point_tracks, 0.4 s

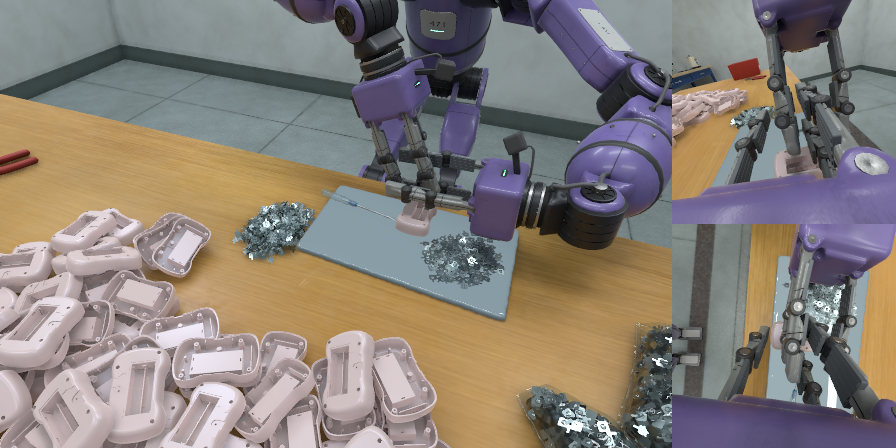R 131 -77 689, 37 85 38, -49 53 -70, 44. L 105 -65 661, -89 -22 39, 44 -56 70, 45. Camera 1193, 2 -78 -63
0: (394.6, 100.7, 0.643)
1: (425.9, 164.9, 0.711)
2: (411.3, 183.4, 0.666)
10: (487.1, 195.5, 0.614)
11: (411.7, 169.6, 0.684)
12: (397.3, 190.7, 0.638)

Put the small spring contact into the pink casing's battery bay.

0: (408.1, 104.0, 0.645)
1: (438.3, 167.5, 0.713)
2: (424.6, 186.2, 0.670)
10: (500.5, 198.3, 0.614)
11: (423.3, 172.4, 0.683)
12: (410.2, 193.4, 0.637)
